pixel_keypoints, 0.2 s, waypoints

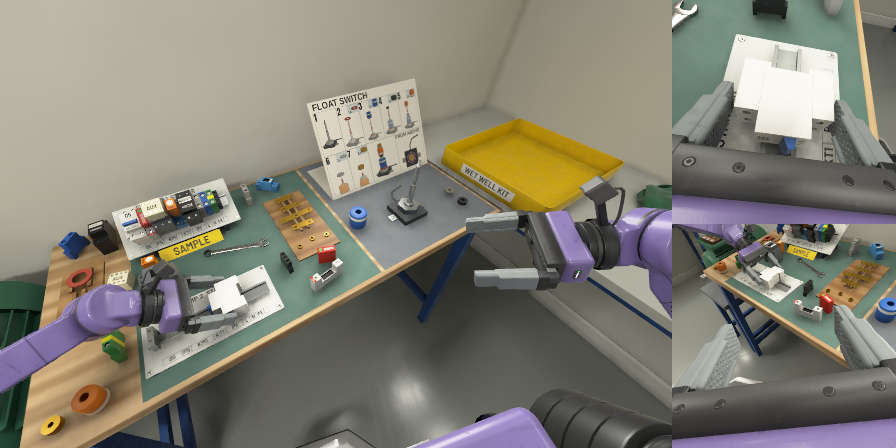R 223 40 420, -92 9 38, 20 -73 66, 94. L -252 169 601, 71 9 69, 50 62 -60, 94. Base. Camera 587, 0 -69 -72

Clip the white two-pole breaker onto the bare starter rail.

R736530500 L326622505392632526384593485 B500500500
